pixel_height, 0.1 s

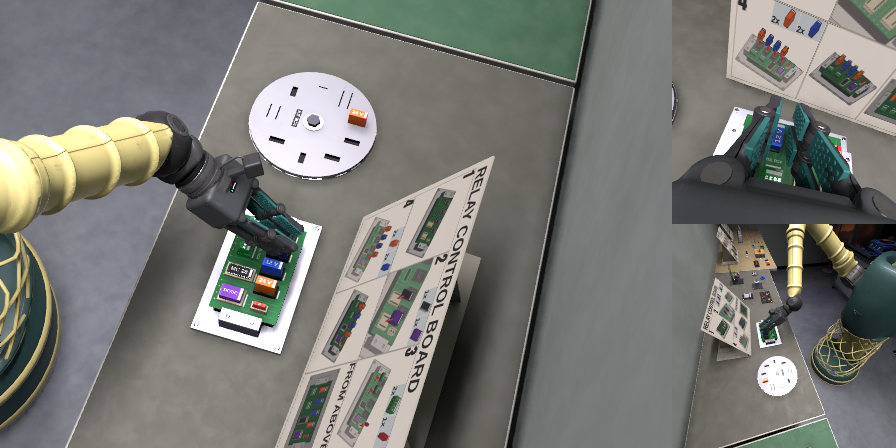R 24 1204 656, 73 66 -20, -27 0 -96, 17. Camera 1296, 7 87 49, 100 -8 0

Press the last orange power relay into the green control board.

R281227115
